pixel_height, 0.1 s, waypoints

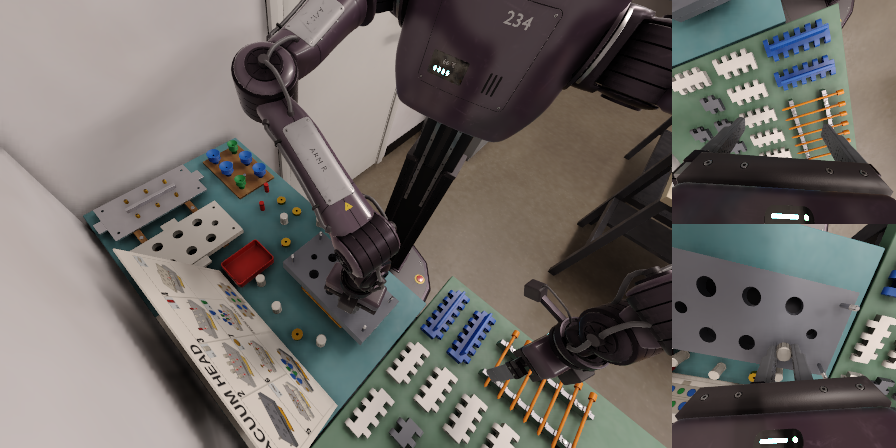R 90 657 226, 0 100 0, 89 0 -46, 20. L 385 558 99, 0 100 0, 92 0 38, 110. Base. Camera 740, 8 83 55, 100 -9 0

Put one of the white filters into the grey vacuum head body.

R348303083500500500512 L519360182500500500500 B500500500
